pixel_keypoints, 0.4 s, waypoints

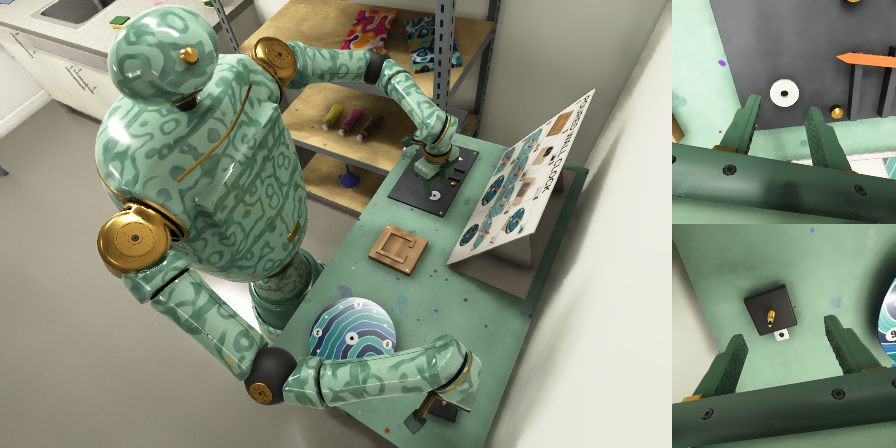R 196 322 738, 15 54 82, -88 -30 37, 76. L 271 -102 1050, 19 55 81, 78 -58 21, 45. Base. Camera 903, -18 -55 -82

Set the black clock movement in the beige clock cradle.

R610734507631768507581741503 L599397500 B500500500
